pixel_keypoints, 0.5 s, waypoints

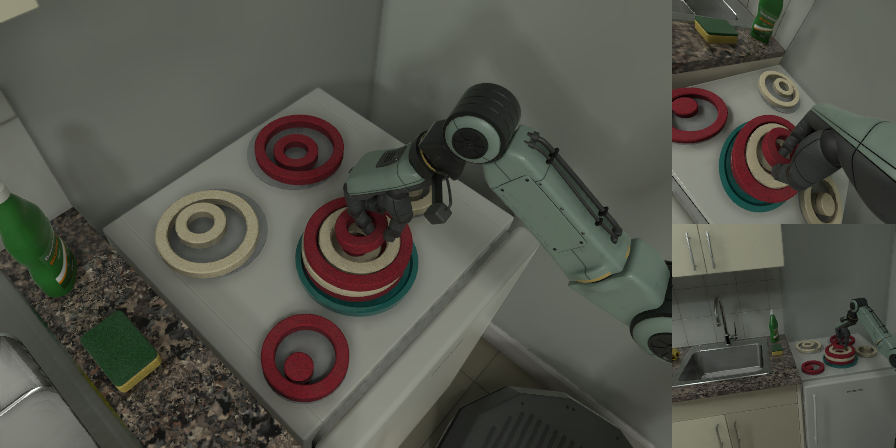R 65 7 790, 9 63 77, -88 -31 35, 4, tips 20 39 149, 21 71 150, 8 54 80, -13 50 71. Base. Camera 1614, 3 -58 -81

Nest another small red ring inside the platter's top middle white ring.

R540436519547519518535513515t500501500i500500500m500500500r500500500
